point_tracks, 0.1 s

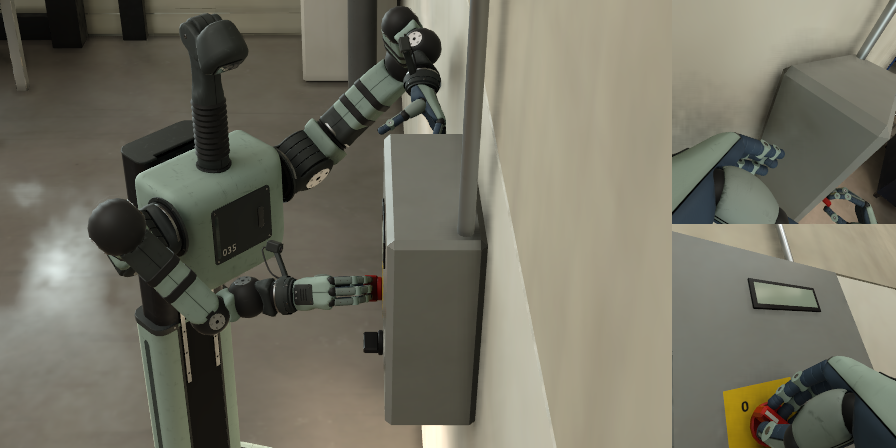R 46 98 1870, 94 -7 33, 33 -2 -95, 12, tips 12 27 105, 18 51 106, 3 51 105, -11 51 103. L 120 -135 1901, -61 74 -27, -79 -54 29, 81, tips 13 10 103, 18 -89 104, 3 -89 105, -11 -90 102. Camera 2381, -1 -83 -56
0: (293.7, 288.2, 1.831)
1: (359.1, 281.5, 1.885)
2: (365.7, 282.2, 1.855)
3: (0.012, 0.027, 0.105)
4: (0.018, 0.051, 0.106)
5: (0.003, 0.051, 0.105)
6: (-0.011, 0.051, 0.103)
10: (447.0, 93.5, 1.934)
11: (381.9, 128.3, 1.915)
12: (429.7, 159.3, 1.886)
13: (0.013, 0.010, 0.103)
14: (0.018, -0.089, 0.104)
15: (0.003, -0.089, 0.105)
16: (-0.011, -0.090, 0.102)

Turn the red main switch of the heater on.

0: (293.8, 294.7, 1.834)
1: (359.5, 280.5, 1.883)
2: (365.2, 284.7, 1.858)
3: (0.013, 0.033, 0.103)
4: (0.018, 0.046, 0.104)
5: (0.003, 0.050, 0.105)
6: (-0.011, 0.047, 0.102)
10: (447.0, 93.4, 1.934)
11: (382.0, 128.2, 1.916)
12: (429.8, 159.2, 1.886)
